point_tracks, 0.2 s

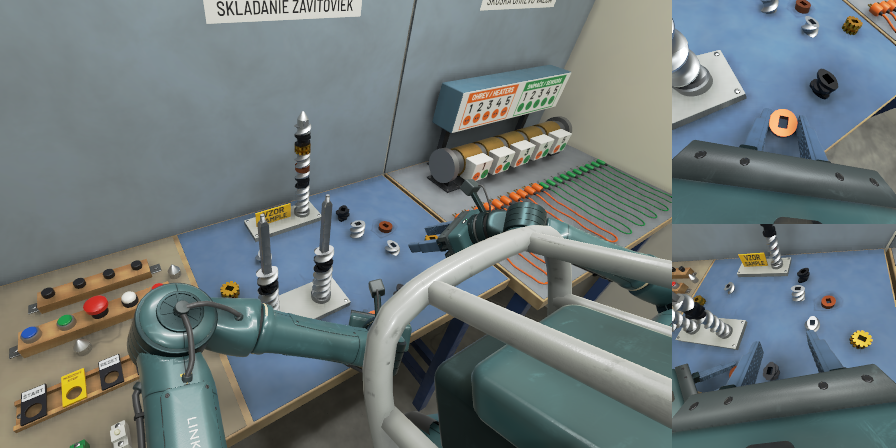R 187 31 768, -64 15 75, 63 -47 62, 62. L 85 197 758, 7 1 100, 98 17 -7, 36. Base. Camera 651, 7 -76 -64
0: (475.1, 230.2, 0.677)
1: (413.2, 247.4, 0.742)
2: (431.5, 228.5, 0.793)
10: (378.1, 333.0, 0.639)
11: (388.5, 319.0, 0.756)
12: (362.0, 313.9, 0.760)
base: (0.000, 0.000, 0.000)

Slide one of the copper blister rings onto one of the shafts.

10: (378.1, 332.9, 0.638)
11: (380.0, 317.3, 0.757)
12: (370.5, 315.5, 0.759)
